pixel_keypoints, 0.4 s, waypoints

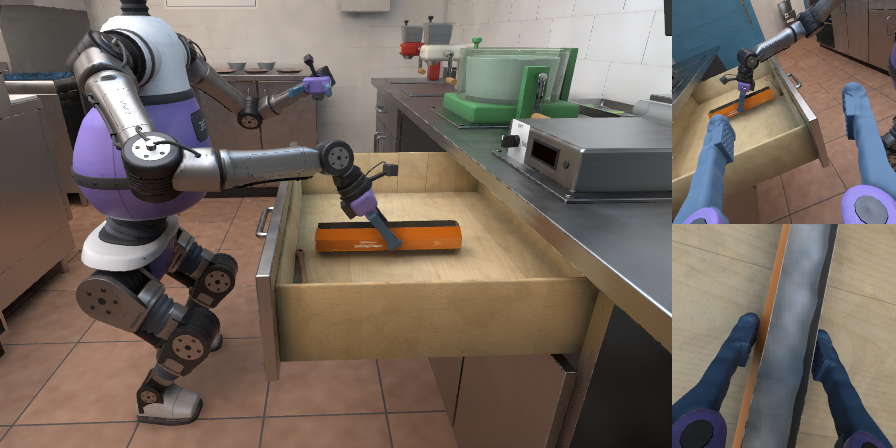R 115 24 898, 59 73 35, 4 40 -91, 46. L -78 -397 1273, -16 49 -86, -98 0 18, 100. Camera 428, 0 -91 -41

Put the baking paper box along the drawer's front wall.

R521435488552492484555508494 L481291500
